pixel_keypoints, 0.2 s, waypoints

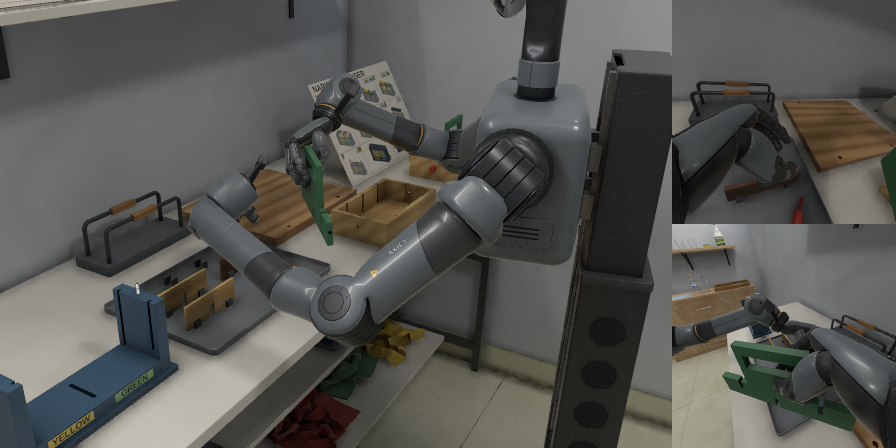R -49 -95 1431, 18 94 -27, -96 10 -27, 6, tips 17 34 123, 24 57 125, 6 57 125, -13 55 121. L -192 -15 1477, 38 39 84, 85 22 -49, 28, tips 17 -24 124, 26 -69 125, 6 -69 125, -15 -70 121. Base. Camera 708, 1 -91 -41

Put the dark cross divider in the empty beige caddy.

R465349500480428499470429500t502528488i498482492m500493497r500496498 L380465505417503506402496504t500500500i500501500m500500500r499499500
